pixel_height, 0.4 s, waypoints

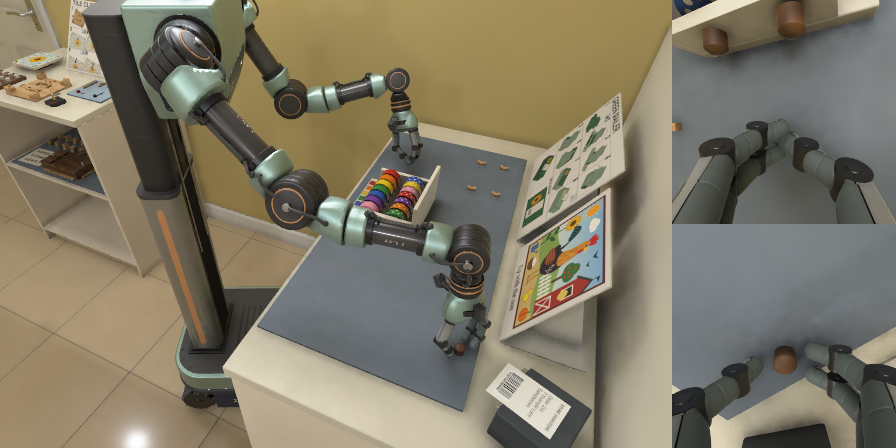R 246 754 503, 8 99 -13, 86 0 51, 36, tips 0 -27 145, 12 26 146, -12 26 146. L 222 733 1147, 19 90 -39, -78 38 51, 0, tips 0 5 145, 12 -4 146, -12 -5 146. Base. Camera 782, 0 66 76, 100 0 0

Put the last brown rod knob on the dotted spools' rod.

R459344026500500500486t500507500i500493500m500493500 L407158049t500498499i500502499m500502499 B500500500
